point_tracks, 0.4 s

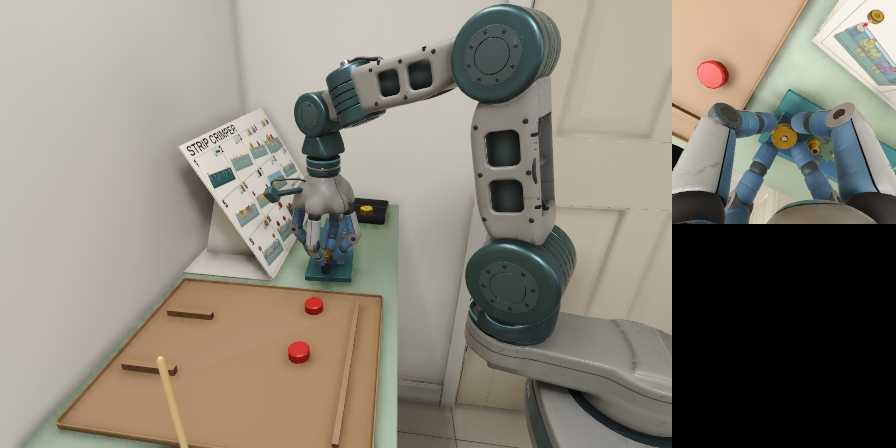R -21 53 737, 0 90 44, 34 -41 85, 30, tips 0 -24 156, 24 0 156, 0 25 157, -24 0 156. Base. Camera 1232, 0 -90 -44
0: (323.0, 192.4, 0.685)
1: (319.3, 256.6, 0.716)
2: (328.6, 244.4, 0.758)
3: (0.000, -0.024, 0.156)
4: (0.024, 0.000, 0.156)
5: (0.000, 0.025, 0.157)
6: (-0.024, 0.000, 0.156)
base: (0.000, 0.000, 0.000)

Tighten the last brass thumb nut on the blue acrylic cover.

0: (323.3, 192.1, 0.685)
1: (331.5, 255.9, 0.718)
2: (317.3, 244.3, 0.758)
3: (0.000, -0.026, 0.157)
4: (0.026, 0.000, 0.157)
5: (0.000, 0.026, 0.157)
6: (-0.026, 0.000, 0.157)
